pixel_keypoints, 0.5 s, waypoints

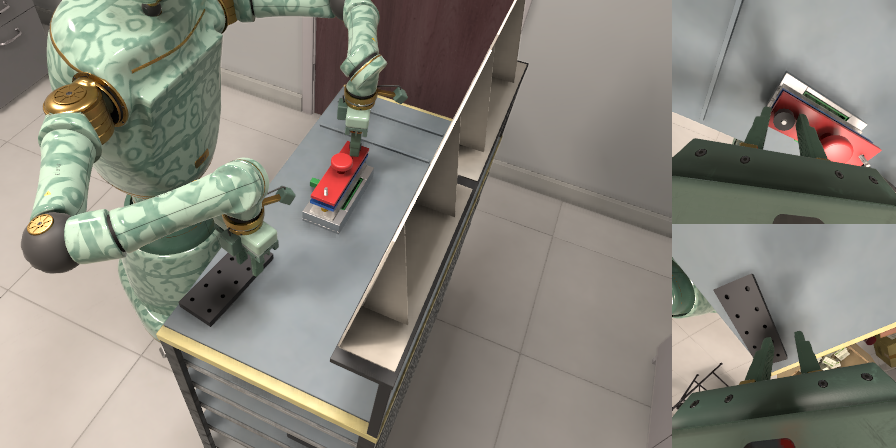R -159 71 1040, -4 63 77, 77 52 -38, 30. L 44 -180 1275, -5 64 77, -12 76 -64, 36. Base. Camera 984, 4 -63 -77

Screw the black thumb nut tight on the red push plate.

R408494500 L524315499530387507509373492 B500500500
